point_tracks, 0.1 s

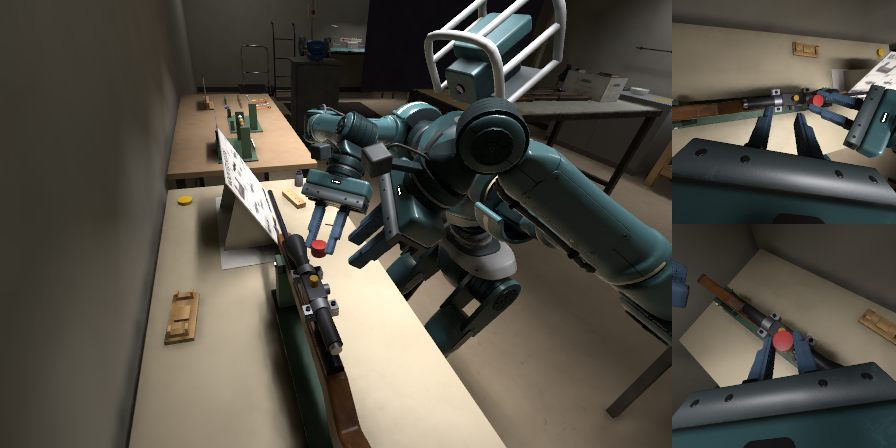R -27 35 558, -31 94 -13, -92 -26 30, 26. L 31 32 443, -57 57 60, 2 -72 70, 30. Base. Camera 629, 7 -83 -55
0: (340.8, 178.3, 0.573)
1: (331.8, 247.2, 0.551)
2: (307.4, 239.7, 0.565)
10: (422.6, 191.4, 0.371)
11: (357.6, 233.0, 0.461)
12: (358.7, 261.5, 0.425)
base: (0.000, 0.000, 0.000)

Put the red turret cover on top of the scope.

0: (342.7, 182.6, 0.575)
1: (324.6, 248.6, 0.553)
2: (313.5, 244.8, 0.559)
